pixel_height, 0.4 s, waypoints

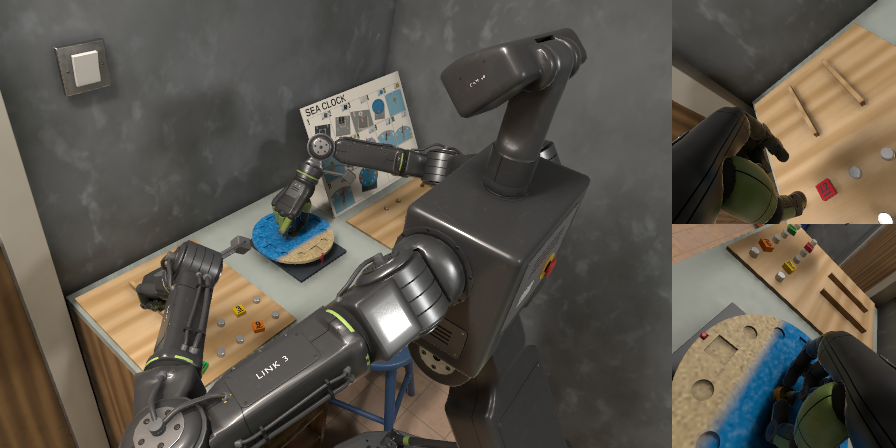R -26 828 1023, 0 100 0, -59 0 -81, 6, tips 18 33 106, 18 63 108, 6 43 68, -10 40 60, -21 39 55. L -223 747 673, 1 100 1, 74 0 -68, 21, tips 15 -22 125, 15 -71 126, 7 -44 74, -10 -40 66, -22 -39 59. Base. Camera 864, 6 61 79, 100 -9 0

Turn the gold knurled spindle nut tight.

R293233036500594500494t500504498i501493497m500500496r500501497l500501498 L175311117500500500499t500500500i501500500r500500500l500500500 B500500500
